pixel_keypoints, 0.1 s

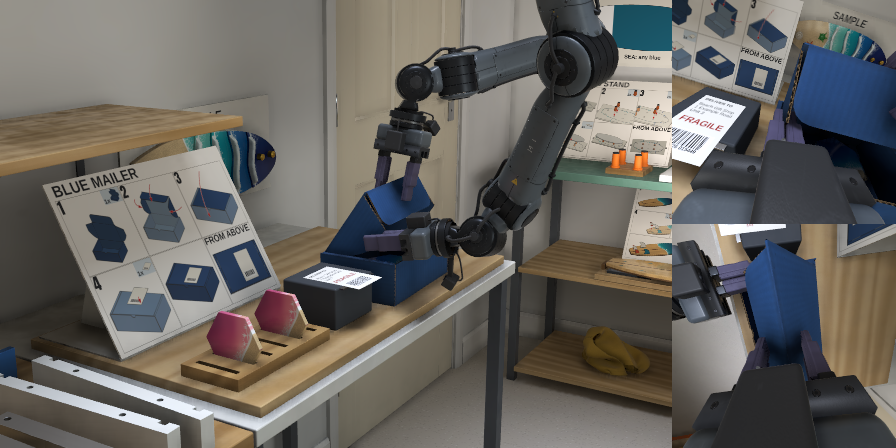R 109 -62 1761, -18 98 12, -86 -22 46, 47. L 67 32 1685, -89 5 45, 42 -29 86, 6. Base. Camera 589, -1 -97 -25

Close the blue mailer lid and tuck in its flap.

R568359500570456501542446500 L598520500540519504532530496
